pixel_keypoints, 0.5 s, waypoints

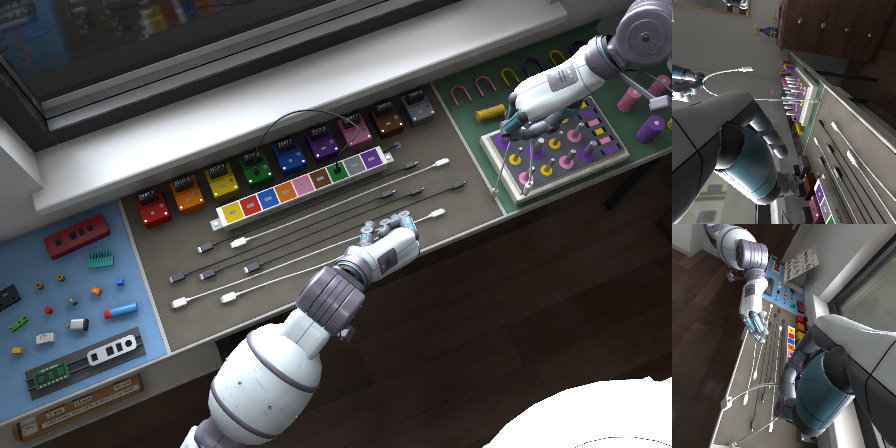R 316 -149 1082, -1 36 93, -99 15 -7, 0, tips 24 49 134, 28 65 136, 9 56 79. L 88 2 1211, -9 -46 88, -95 29 6, 13, tips 21 -34 154, 23 -82 155, 9 -54 93. Base. Camera 1299, 0 -37 -93

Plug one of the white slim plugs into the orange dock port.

R717248449698314455687319453t502511493i503489493m500500500 L610503517593462516610457515t500500500i500500500m500500500 B500500500
